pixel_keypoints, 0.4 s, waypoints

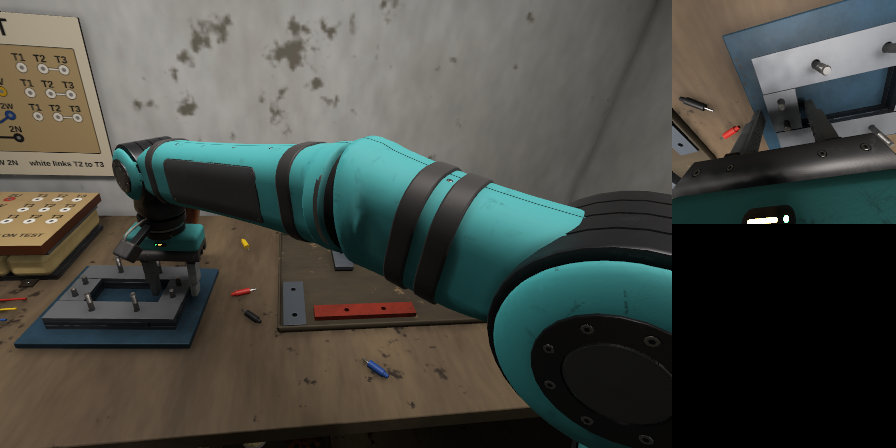R -285 113 621, -7 87 49, -100 -3 -9, 56. Camera 465, 7 -87 -48

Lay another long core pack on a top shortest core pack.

R330478478364570480319569480
